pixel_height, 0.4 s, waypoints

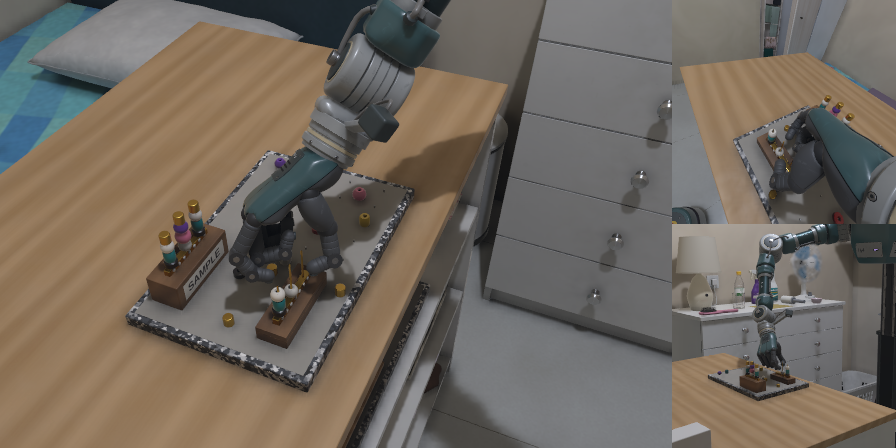R -52 512 467, 9 91 -41, -98 -1 -22, 20, tips 17 22 107, 17 70 107, 7 43 72, -10 41 63, -21 40 57. Base. Camera 571, -1 68 73, 100 1 0

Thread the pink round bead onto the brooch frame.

R318230071500525499501t500500500i500501500m500500501r500500501l500499502 B500500500
